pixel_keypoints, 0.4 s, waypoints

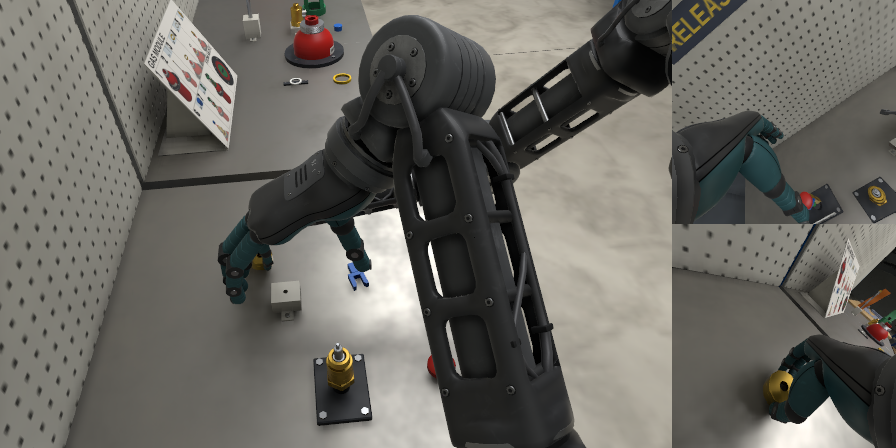R -158 69 1090, 4 73 69, -52 -57 63, 43, tips 15 18 124, 24 76 125, 6 75 125, -10 41 62. L -33 41 496, 5 72 69, 100 -9 3, 96, tips 15 12 123, 21 -106 124, 4 -106 125, -13 -107 122. Base. Camera 1669, -5 -72 -69

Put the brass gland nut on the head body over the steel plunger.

R416484498429556503420536494t501520496i499489498m500490498r500501496
